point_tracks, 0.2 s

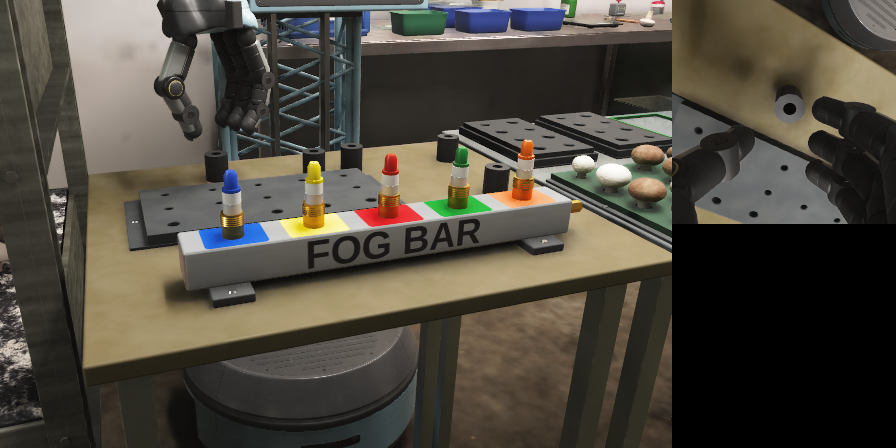R -163 -144 855, 0 93 38, 71 -27 65, 45, tips 0 -37 176, 30 31 178, 0 31 178, -30 31 178. Camera 293, 0 -92 -39
0: (207.5, 24.1, 0.809)
1: (194.2, 120.6, 0.834)
2: (234.1, 113.0, 0.876)
3: (0.000, -0.037, 0.176)
4: (0.030, 0.031, 0.178)
5: (0.000, 0.031, 0.178)
6: (-0.030, 0.031, 0.178)

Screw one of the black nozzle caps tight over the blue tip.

0: (207.9, 31.3, 0.824)
1: (195.6, 125.9, 0.849)
2: (232.9, 117.9, 0.892)
3: (0.000, -0.034, 0.176)
4: (0.030, 0.031, 0.177)
5: (0.000, 0.031, 0.177)
6: (-0.030, 0.031, 0.179)
